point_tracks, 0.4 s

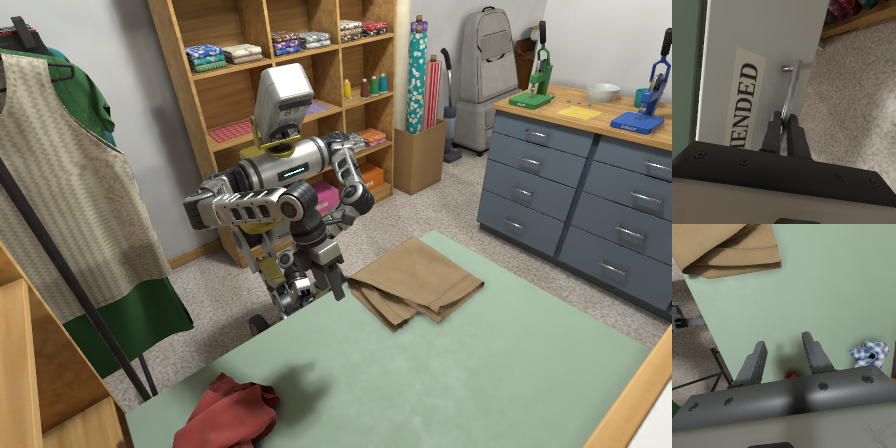R -11 137 790, 29 86 42, 57 19 -80, 50. L -74 291 1099, 35 84 -42, -24 51 83, 10. Base. Camera 1523, -7 -82 -57
0: (311.7, 240.1, 0.740)
1: (320.8, 282.6, 0.818)
2: (339.3, 293.6, 0.762)
10: (297.5, 285.1, 1.150)
11: (309.0, 323.7, 1.111)
12: (310.8, 320.8, 1.087)
base: (0.000, 0.000, 0.000)

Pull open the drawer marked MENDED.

0: (311.5, 239.5, 0.741)
1: (320.7, 282.1, 0.818)
2: (339.1, 293.0, 0.763)
10: (288.8, 276.4, 1.184)
11: (299.7, 313.2, 1.143)
12: (300.8, 311.2, 1.126)
